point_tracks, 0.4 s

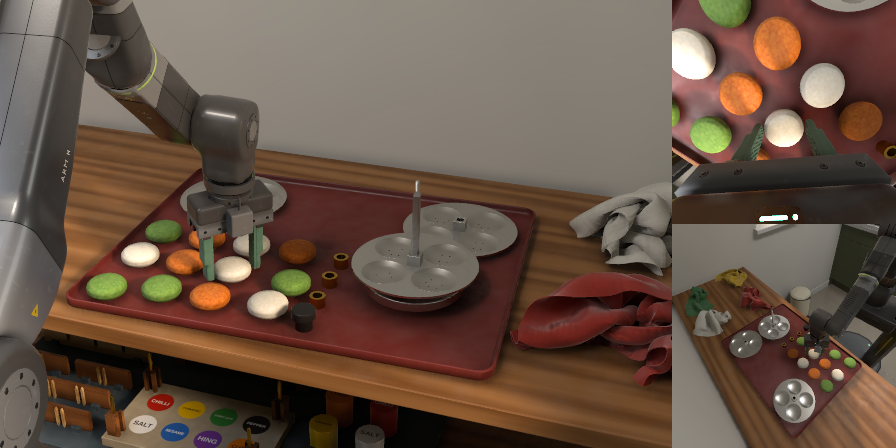R -151 58 1332, -4 83 55, 89 -22 40, 60. Base. Camera 702, -1 -88 -47
0: (228.8, 192.7, 1.266)
1: (204.6, 270.3, 1.316)
2: (256.3, 256.9, 1.348)
base: (0.000, 0.000, 0.000)

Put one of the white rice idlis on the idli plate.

0: (228.9, 193.0, 1.267)
1: (207.4, 269.9, 1.318)
2: (253.9, 257.9, 1.347)
